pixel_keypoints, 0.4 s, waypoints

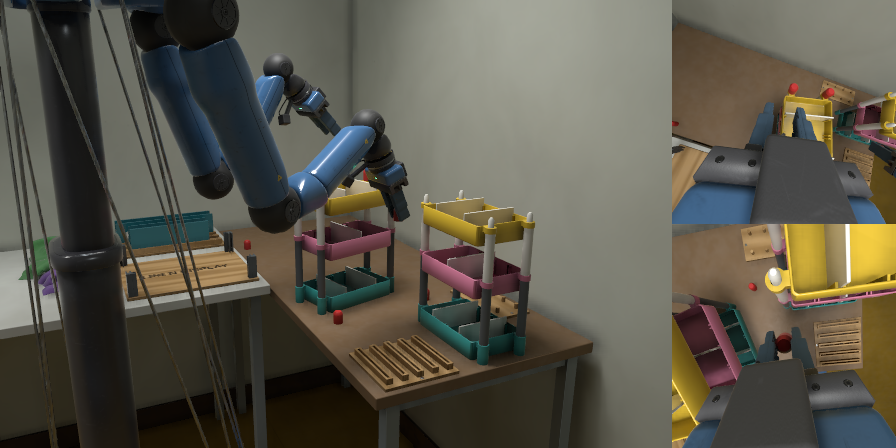R 148 -26 1402, 35 84 42, 46 24 -86, 23. L -14 -256 1617, 58 58 57, 57 22 -79, 30. Base. Camera 636, -1 -96 -27

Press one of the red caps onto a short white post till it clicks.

R567370503580437498585439512 L467311500 B500500500
